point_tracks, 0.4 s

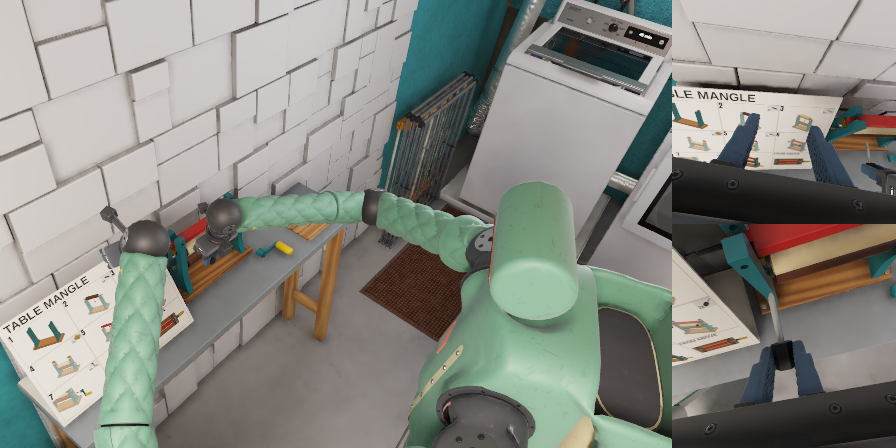R -347 94 1470, -34 55 76, 62 -48 62, 21. L -492 63 1214, -58 13 81, 71 -41 57, 53. Base. Camera 2090, 11 -73 -67
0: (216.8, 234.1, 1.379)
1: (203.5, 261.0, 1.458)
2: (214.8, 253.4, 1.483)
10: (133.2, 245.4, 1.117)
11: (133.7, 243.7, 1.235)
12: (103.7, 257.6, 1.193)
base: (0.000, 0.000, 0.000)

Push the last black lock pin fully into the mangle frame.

0: (209.0, 230.9, 1.377)
1: (198.4, 256.5, 1.461)
2: (203.8, 252.6, 1.474)
10: (133.5, 245.2, 1.117)
11: (134.0, 243.5, 1.235)
12: (104.0, 257.4, 1.193)
